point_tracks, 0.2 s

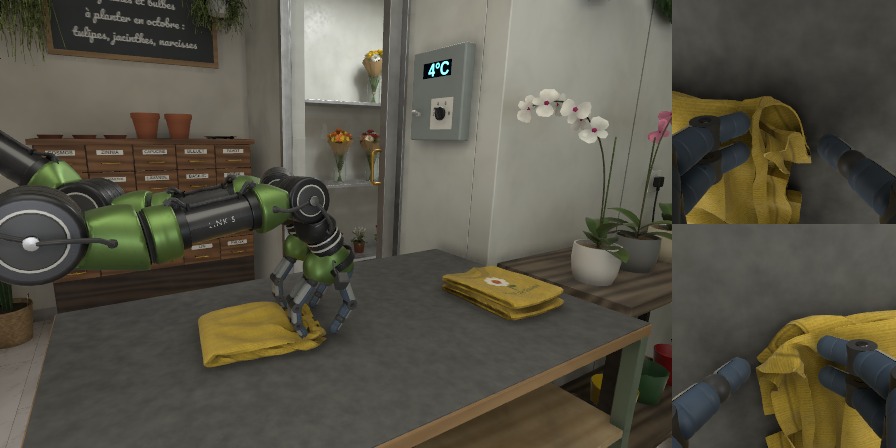R -32 181 717, -17 96 20, -91 -8 -41, 46, tips 0 -32 145, 12 31 147, -12 31 147. L -76 157 826, -14 98 11, 92 9 38, 46, tips 0 32 145, 12 -31 146, -12 -31 146. Base. Camera 1166, 1 -98 -22
0: (328.6, 260.8, 0.693)
1: (334.1, 323.9, 0.730)
2: (299.7, 324.8, 0.704)
3: (0.000, -0.032, 0.145)
4: (0.012, 0.031, 0.147)
5: (-0.012, 0.031, 0.147)
10: (305.6, 242.1, 0.812)
11: (313.2, 299.5, 0.838)
12: (282.4, 299.1, 0.813)
13: (0.000, 0.032, 0.145)
14: (0.012, -0.031, 0.146)
15: (-0.012, -0.031, 0.146)
base: (0.000, 0.000, 0.000)

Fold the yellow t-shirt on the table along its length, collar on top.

0: (328.7, 263.7, 0.693)
1: (334.3, 326.6, 0.731)
2: (299.9, 327.7, 0.704)
10: (305.6, 244.9, 0.814)
11: (313.3, 302.2, 0.839)
12: (282.5, 301.8, 0.814)
